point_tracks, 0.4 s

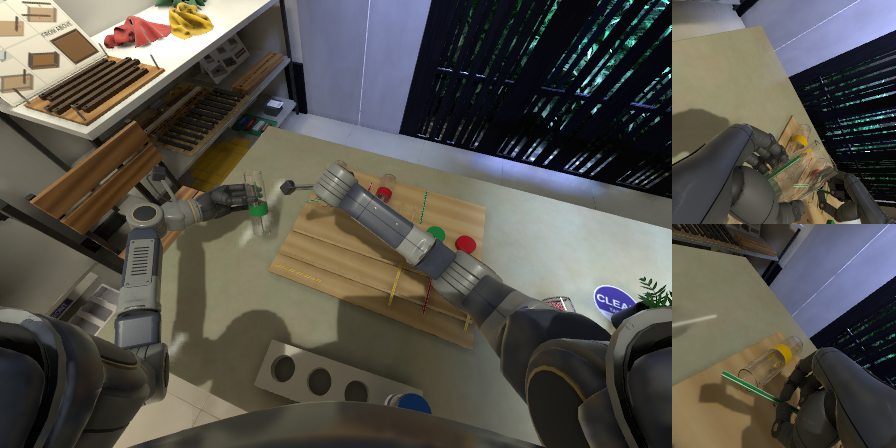R -7 -71 727, 5 49 87, 0 -87 49, 0, tips 17 38 107, 19 55 108, 7 45 63, -10 43 56, -22 42 51. L -209 -75 667, 100 -3 4, 5 46 -89, 41, tips 15 -18 124, 21 -74 125, 4 -74 125, -13 -75 122, -27 -71 109. Base. Head 0 57. Camera 670, 0 -54 -84
0: (329.7, 169.2, 0.622)
1: (332.5, 200.7, 0.722)
2: (332.5, 194.8, 0.732)
3: (0.017, 0.038, 0.107)
4: (0.019, 0.055, 0.108)
5: (0.007, 0.045, 0.063)
6: (-0.010, 0.043, 0.056)
7: (-0.022, 0.042, 0.051)
10: (206.4, 195.1, 0.662)
11: (251.0, 198.4, 0.640)
12: (256.4, 189.8, 0.694)
13: (0.015, -0.018, 0.124)
14: (0.021, -0.074, 0.125)
15: (0.004, -0.074, 0.125)
16: (-0.013, -0.075, 0.122)
17: (-0.027, -0.071, 0.109)
base: (0.000, 0.000, 0.000)
head: (0.000, 0.999)

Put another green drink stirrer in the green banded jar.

0: (302.9, 156.5, 0.572)
1: (317.9, 181.7, 0.683)
2: (315.1, 175.6, 0.689)
3: (0.018, 0.045, 0.103)
4: (0.020, 0.049, 0.105)
6: (-0.011, 0.042, 0.056)
7: (-0.021, 0.042, 0.051)
10: (206.4, 195.1, 0.662)
11: (251.8, 197.3, 0.647)
12: (255.8, 190.8, 0.688)
13: (0.016, -0.056, 0.110)
14: (0.021, -0.054, 0.120)
15: (0.005, -0.062, 0.122)
16: (-0.012, -0.071, 0.121)
17: (-0.028, -0.069, 0.109)
head: (-0.001, 0.997)
